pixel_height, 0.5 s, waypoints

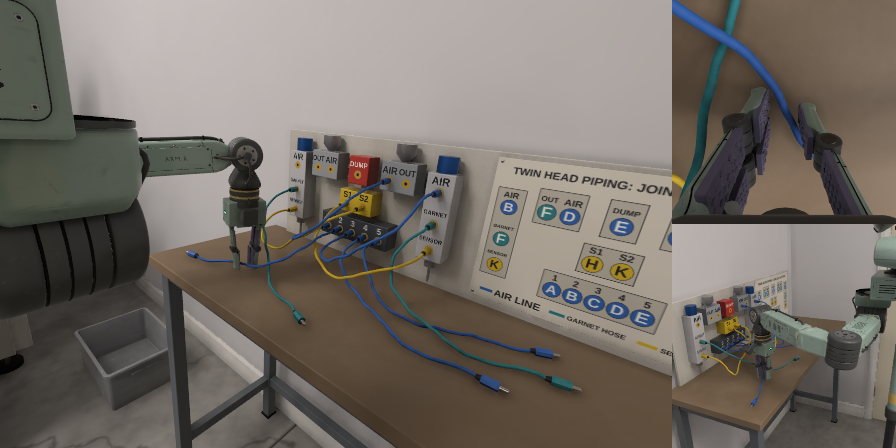R -188 320 693, 0 100 0, -85 0 -52, 24. Base. Camera 353, 2 29 96, 100 -8 0

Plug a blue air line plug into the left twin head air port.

R244251055500500500499 B500500500
